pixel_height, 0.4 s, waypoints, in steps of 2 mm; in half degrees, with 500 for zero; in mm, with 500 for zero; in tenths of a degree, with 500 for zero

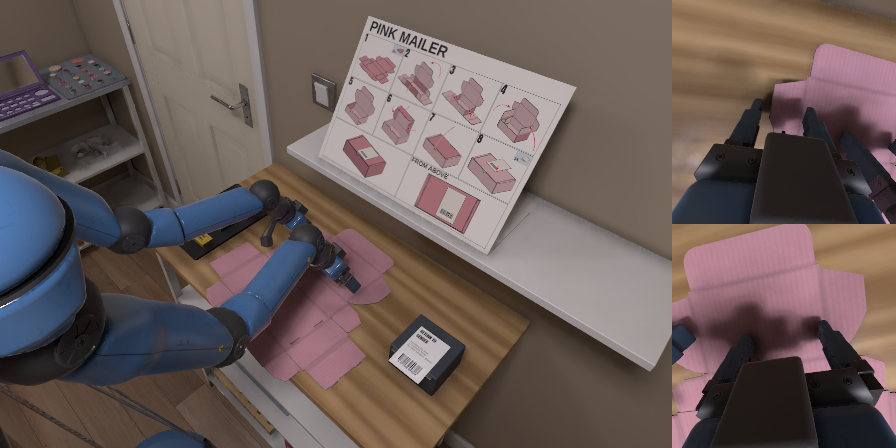R 10 939 782, 35 89 30, 66 0 -75, 94. L -80 928 924, 43 86 28, 66 -8 -75, 60. Base. Camera 1808, 0 70 72, 100 0 0

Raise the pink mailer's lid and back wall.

R340279426499500501500 L310233439500500500500 B500500500
